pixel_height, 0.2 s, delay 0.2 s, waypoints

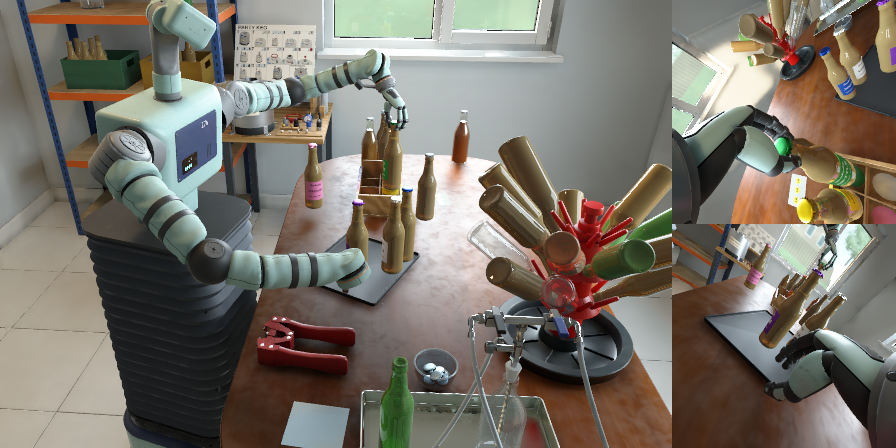R 31 802 1126, -11 95 29, 35 -24 90, 30, tips 12 18 104, 20 61 105, 5 61 106. L 183 592 1683, 0 100 0, -71 0 70, 20, tips 12 -22 104, 20 -53 105, 6 -56 105. Base. Camera 899, 0 49 87, 100 0 0

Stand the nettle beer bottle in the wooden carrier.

R348283097500500500501t500501500i500499500m500499500 L393127302500500500485t501480493i499508497m499513494 B500500500
